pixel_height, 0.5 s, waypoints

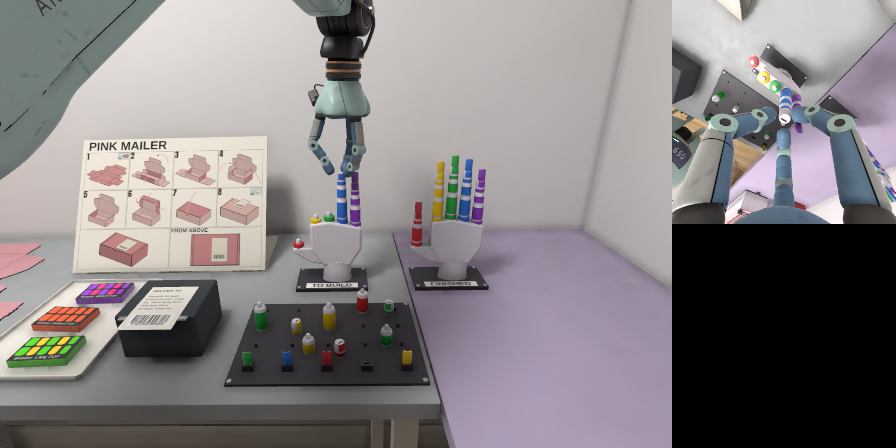R 5 165 715, -4 100 1, 99 4 10, 22, tips 0 -19 146, 17 9 146, -17 9 146. Base. Camera 400, -1 36 93, 100 3 0

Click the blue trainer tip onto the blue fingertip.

R337165249499466499501t500500500i501501501m500500500 B500500500
